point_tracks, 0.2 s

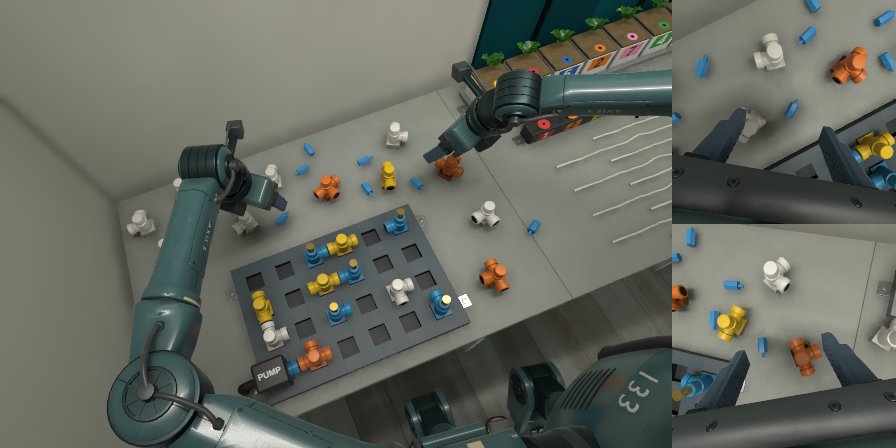R 208 -155 819, -25 13 96, 71 -65 27, 80. L -142 -47 794, 17 15 98, 94 26 -20, 80. Base. Camera 798, -6 -44 -90
0: (481.0, 118.4, 0.704)
1: (427.5, 157.4, 0.805)
2: (461.1, 125.7, 0.833)
10: (232.3, 182.1, 0.677)
11: (283.2, 204.4, 0.784)
12: (233.7, 190.9, 0.804)
base: (0.000, 0.000, 0.000)

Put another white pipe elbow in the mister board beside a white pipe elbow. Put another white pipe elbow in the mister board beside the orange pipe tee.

0: (498.5, 103.6, 0.718)
1: (444.6, 139.9, 0.825)
2: (483.1, 113.9, 0.846)
10: (238.2, 161.1, 0.696)
11: (285.5, 186.3, 0.805)
12: (235.6, 176.8, 0.821)
